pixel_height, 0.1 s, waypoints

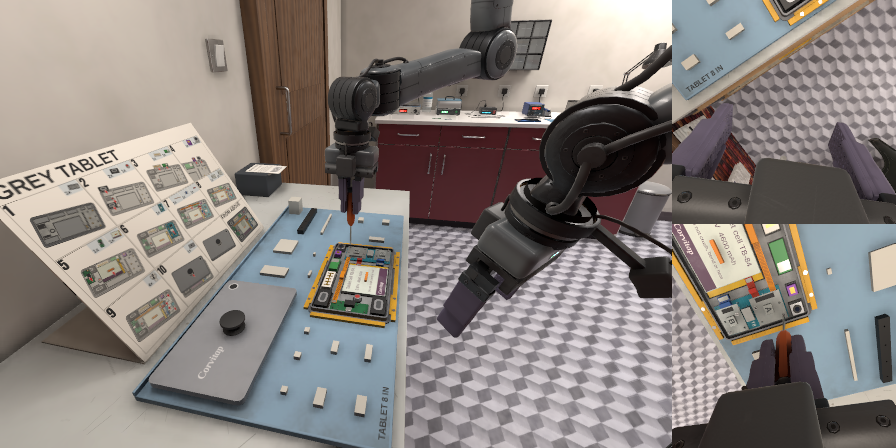R 28 273 596, 0 100 0, -94 0 35, 15. L 167 257 285, -16 96 23, 82 0 58, 94. Base. Camera 395, -1 47 88, 100 1 0

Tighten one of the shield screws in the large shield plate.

R350205122500470499497 L479302137 B501500500
